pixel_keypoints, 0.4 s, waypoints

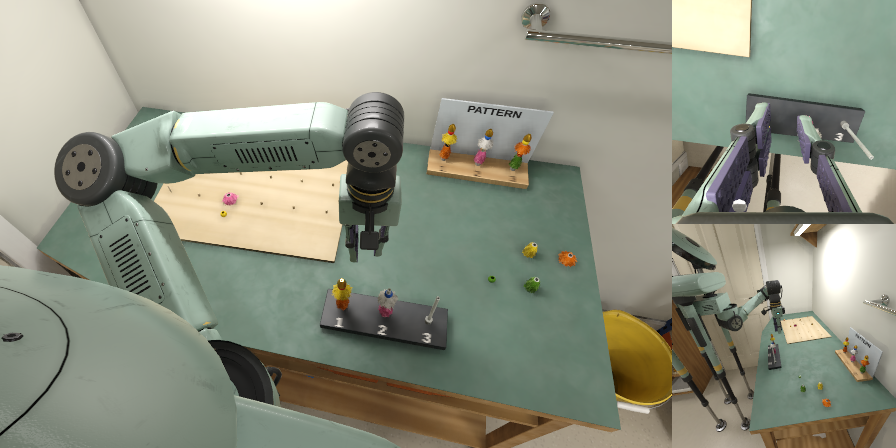R 50 36 672, 2 58 82, 100 4 -5, 26. Base. Camera 738, -2 -57 -82

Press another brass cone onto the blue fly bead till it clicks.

R478389652470461625493452639 B500500500
